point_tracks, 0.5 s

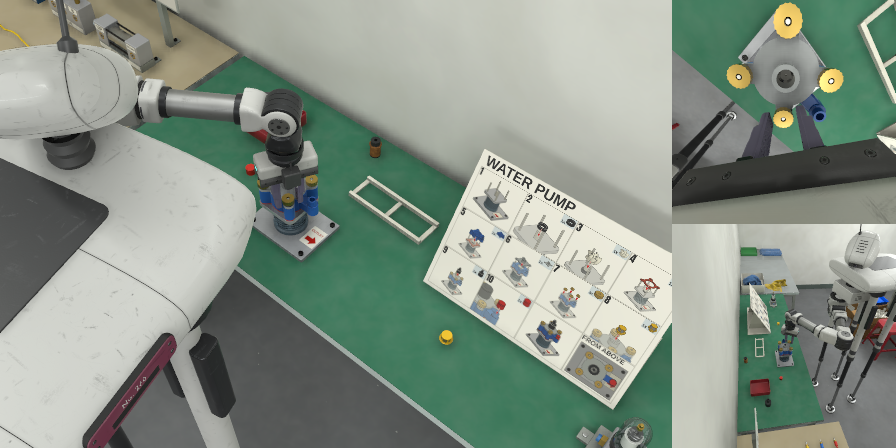R -93 -50 1455, 0 63 78, 94 -26 21, 32. Base. Camera 1250, -1 -62 -78
0: (284.2, 154.1, 1.362)
1: (274.5, 200.5, 1.450)
2: (300.3, 193.7, 1.461)
base: (0.000, 0.000, 0.000)

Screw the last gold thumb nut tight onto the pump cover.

0: (284.3, 153.7, 1.362)
1: (285.8, 207.0, 1.440)
2: (289.0, 186.7, 1.472)
